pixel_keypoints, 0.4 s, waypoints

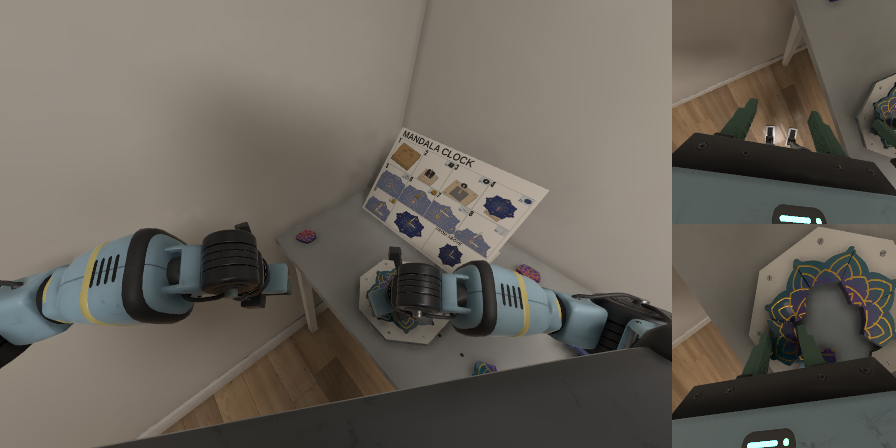R 115 192 586, -11 41 91, 95 -23 22, 37. L -142 141 506, -1 43 90, 100 -4 3, 71. Base. Head -9 46. Camera 594, 0 -70 -72

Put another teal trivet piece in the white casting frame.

R562607506536620507555611504 B500500500 E499500
